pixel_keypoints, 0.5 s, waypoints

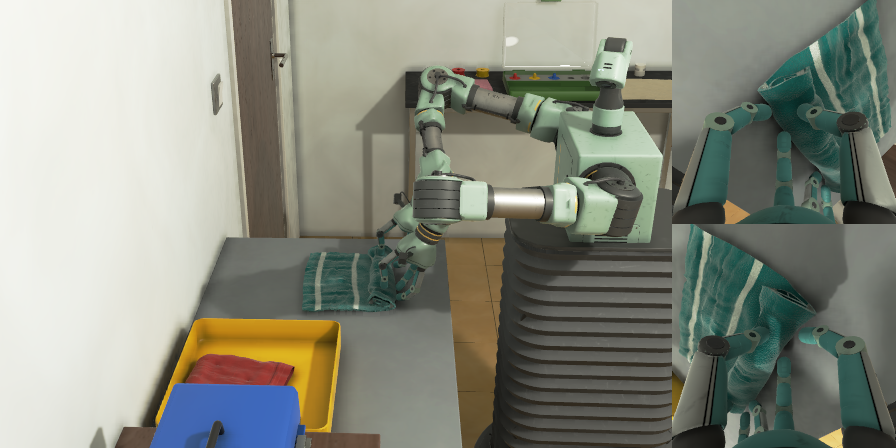R 142 80 2195, -43 80 43, 90 40 15, 40, tips 0 -28 147, 24 14 146, -24 14 146. L 140 151 2052, -43 80 41, -90 -40 -17, 35, tips 0 26 146, 22 -13 146, -22 -13 146. Base. Camera 1891, -2 -89 -45

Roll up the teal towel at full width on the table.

R575495503542544502565560503t500500500i501501500m499500500 L580541503545592502567608503t500502501i503498501m497498501 B500500500
